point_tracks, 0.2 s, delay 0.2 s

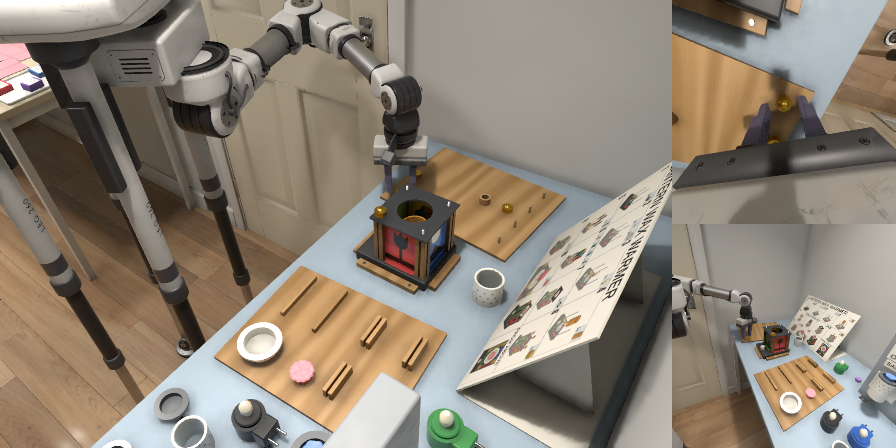R 144 -84 1156, 8 74 66, -99 -4 16, 39. Base. Camera 754, -8 -74 -66
0: (399.7, 139.7, 1.077)
1: (412.6, 185.8, 1.151)
2: (386.2, 184.9, 1.161)
base: (0.000, 0.000, 0.000)

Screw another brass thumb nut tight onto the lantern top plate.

0: (399.9, 145.3, 1.085)
1: (412.7, 190.7, 1.160)
2: (386.6, 189.8, 1.170)
